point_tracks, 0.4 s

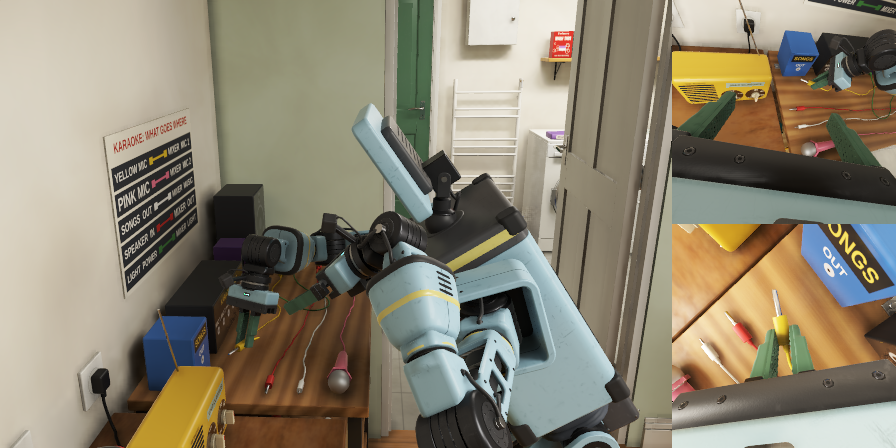R -207 266 1333, -18 98 -4, -86 -13 49, 15. L -48 117 1033, -70 46 55, 42 -36 83, 110. Base. Camera 725, -1 -96 -29
0: (253.5, 287.8, 1.338)
1: (249.8, 341.7, 1.324)
2: (237.8, 338.1, 1.341)
10: (356.6, 261.0, 0.966)
11: (323.9, 273.7, 1.087)
12: (289.8, 307.3, 0.979)
base: (0.000, 0.000, 0.000)

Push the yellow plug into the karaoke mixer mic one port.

0: (261.0, 278.4, 1.365)
1: (249.9, 329.3, 1.361)
2: (245.1, 326.4, 1.375)
10: (356.5, 261.1, 0.966)
11: (323.9, 273.8, 1.087)
12: (289.7, 307.5, 0.979)
